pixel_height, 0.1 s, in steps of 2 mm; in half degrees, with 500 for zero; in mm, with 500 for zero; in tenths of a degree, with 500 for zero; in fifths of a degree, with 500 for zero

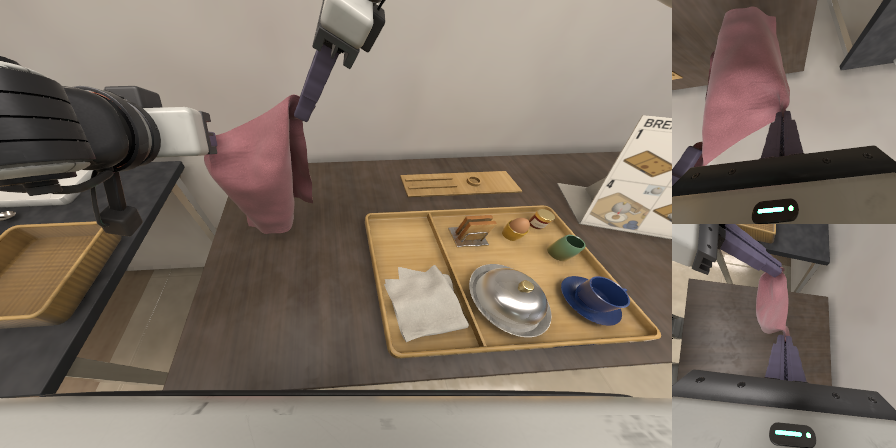R -53 172 375, -44 88 18, 7 -17 98, 2. L -223 211 351, -7 54 84, -100 0 -8, 3. Base. Head 0 52. Camera 1361, 0 78 62, 100 0 0

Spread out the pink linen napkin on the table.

R299102600507500494498 L212144569496500499503 B500500500 E501500
